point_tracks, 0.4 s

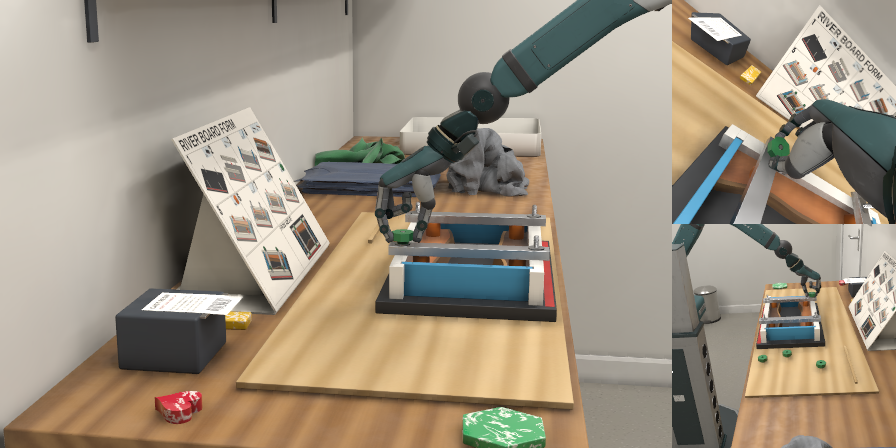R 103 14 1470, -1 99 16, -96 -5 27, 14, tips 12 27 124, 22 66 126, 6 45 63. Base. Camera 462, -1 -97 -23
0: (404.0, 153.9, 1.451)
1: (413.1, 232.8, 1.465)
2: (391.6, 231.6, 1.474)
3: (0.012, 0.027, 0.124)
4: (0.022, 0.066, 0.126)
5: (0.006, 0.045, 0.063)
base: (0.000, 0.000, 0.000)

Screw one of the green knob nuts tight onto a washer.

0: (403.5, 154.3, 1.448)
1: (408.1, 233.2, 1.463)
2: (395.2, 232.4, 1.469)
3: (0.030, 0.059, 0.111)
4: (0.020, 0.040, 0.115)
base: (0.000, 0.000, 0.001)
